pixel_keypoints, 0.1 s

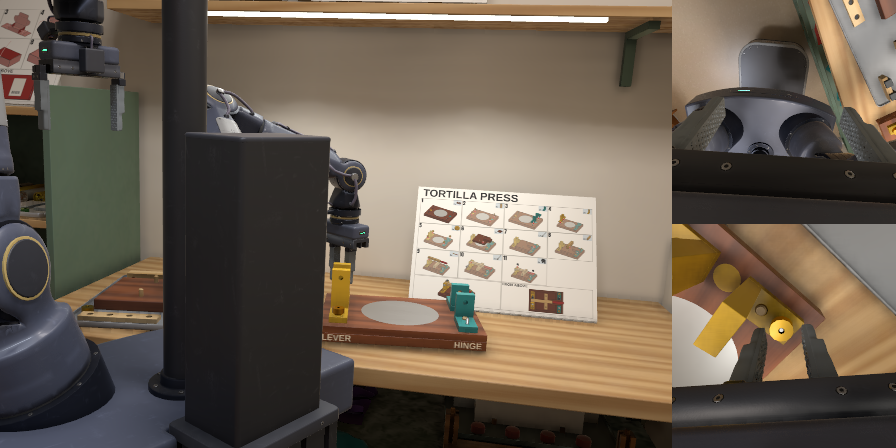R 11 115 1363, -5 98 17, -67 -16 72, 33. L -405 -161 994, -4 98 17, 64 -11 76, 110. Base. Camera 436, 4 -98 -17

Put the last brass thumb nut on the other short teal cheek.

R506494500511578504495572496 L245232500284349500207347500 B500500500
